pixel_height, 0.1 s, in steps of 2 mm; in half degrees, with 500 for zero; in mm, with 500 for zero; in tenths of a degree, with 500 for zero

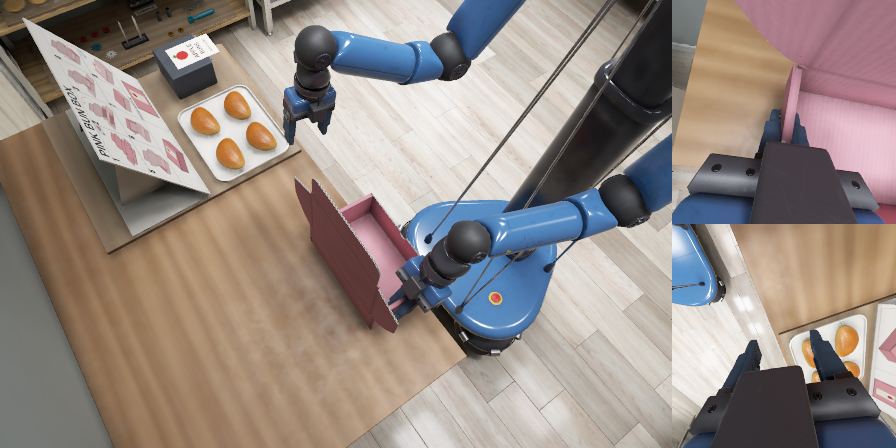R -47 829 644, -11 99 -6, -88 -12 -46, 69. L 139 929 276, -50 81 -32, -54 0 84, 14. Base. Camera 1866, 2 89 45, 100 -2 0

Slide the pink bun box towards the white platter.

R305131519 L393309469500500500497 B504496500
